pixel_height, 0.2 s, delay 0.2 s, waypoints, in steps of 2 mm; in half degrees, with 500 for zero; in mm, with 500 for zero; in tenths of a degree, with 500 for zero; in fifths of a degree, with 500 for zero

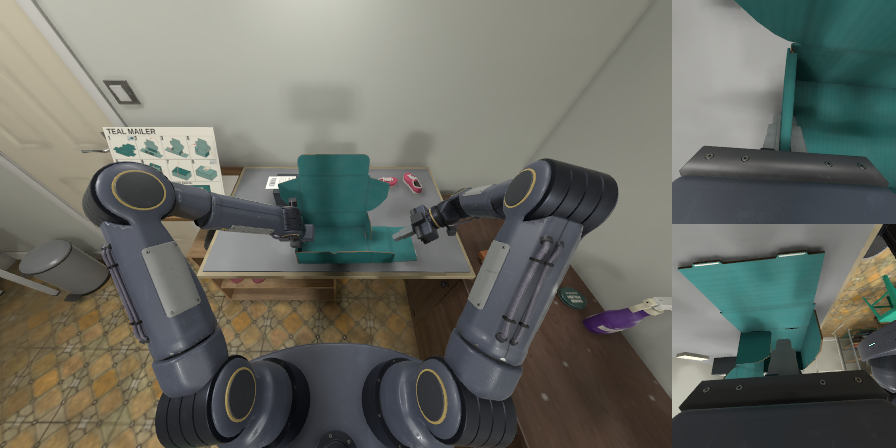R 203 601 441, -71 71 0, 0 0 -100, 0. L -126 654 471, -1 91 42, 100 1 1, 9. Base. Head 0 50. Camera 1586, 0 77 64, 100 0 0

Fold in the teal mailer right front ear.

R403250491500501500501 L300239464501500501491 B500500500
